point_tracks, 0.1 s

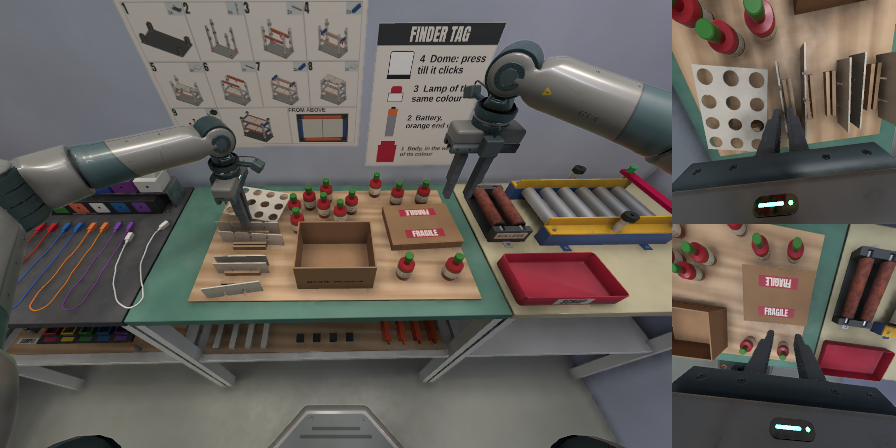R 288 -76 609, 0 67 74, 100 -1 1, 38. L -261 -14 746, 0 67 74, -1 74 -67, 12. Base. Head 0 48. Camera 613, 0 -67 -74
0: (477.6, 145.5, 0.520)
1: (444.6, 190.9, 0.609)
2: (468.8, 190.7, 0.609)
10: (232.6, 186.0, 0.657)
11: (243.5, 222.3, 0.735)
12: (246.2, 214.2, 0.757)
base: (0.000, 0.000, 0.000)
head: (0.000, 0.833)

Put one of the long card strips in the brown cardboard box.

10: (234.1, 191.1, 0.670)
11: (244.7, 226.2, 0.748)
12: (247.4, 218.2, 0.770)
